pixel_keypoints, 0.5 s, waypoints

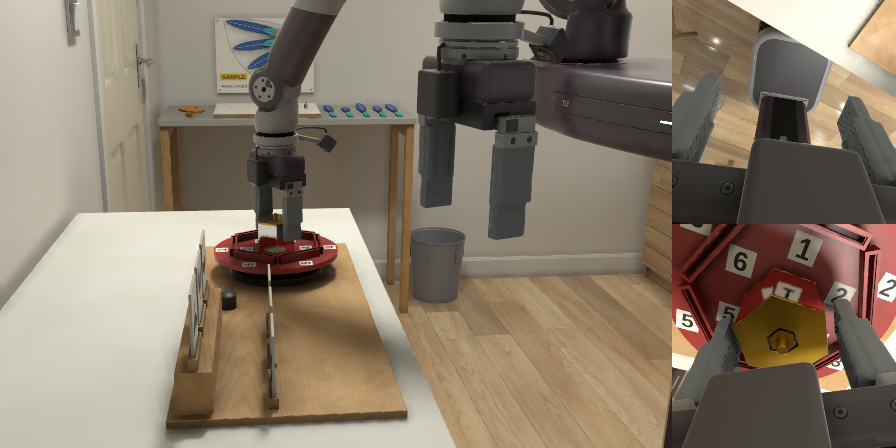R -94 5 1259, 0 96 27, -59 -22 78, 74. L 112 -15 658, -1 96 28, -41 -26 87, 94. Base. Camera 444, 1 -96 -28

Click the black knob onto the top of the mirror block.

R438355485 L639257500596450500672499500 B500500500
